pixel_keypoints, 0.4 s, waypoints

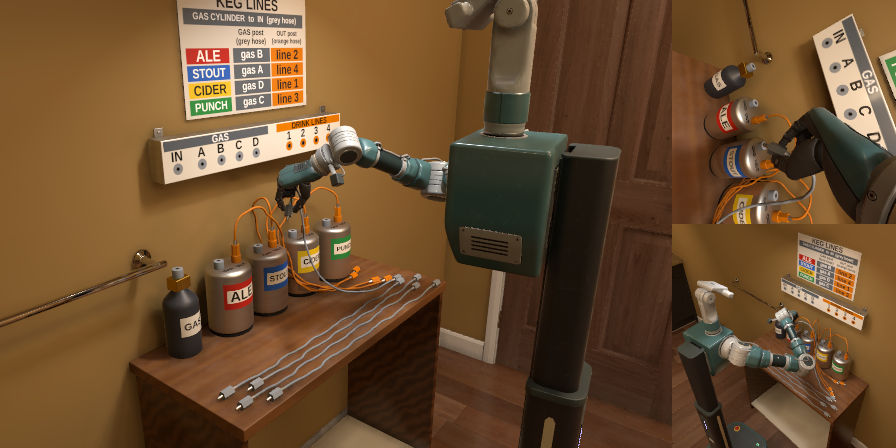R -118 -42 1355, -20 73 66, -98 -11 -17, 6, tips 17 32 124, 16 60 125, 7 45 63, -10 43 55, -22 42 51. Base. Camera 727, 1 -95 -32

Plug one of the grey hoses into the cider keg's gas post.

R476424552470467560464467559t502520493i503483493m500500500r500500500l500500500 B499501500
